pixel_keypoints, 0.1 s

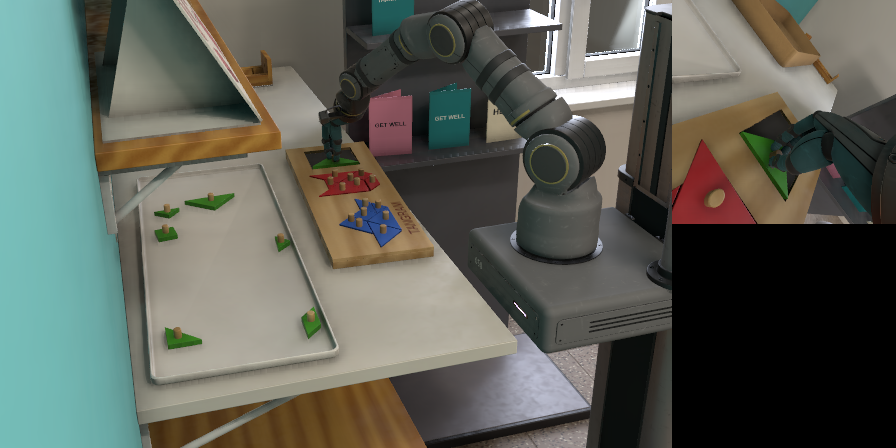R -3 -148 1870, 4 90 44, -42 -38 82, 5, tips 12 31 105, 21 48 106, 6 50 105. Base. Camera 736, -3 -90 -44

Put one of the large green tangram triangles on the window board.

R495317500499399501495395498t500504500i499498499m500499500 B500500500
